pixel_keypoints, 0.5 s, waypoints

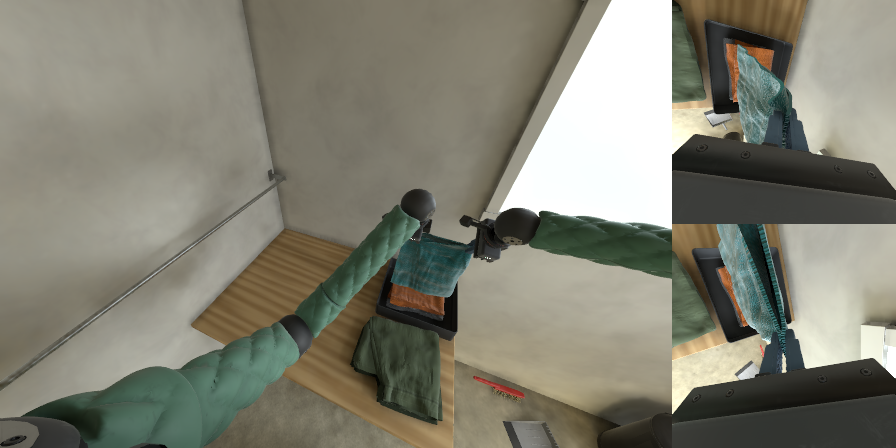R 432 79 720, 3 35 93, 33 -89 32, 7. L 270 39 773, 26 42 87, 33 -88 33, 6. Base. Head 9 37. Camera 1704, 0 -79 -61

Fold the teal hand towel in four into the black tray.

R656519502632543499634528504 L579493501577512499577518503 B500500500
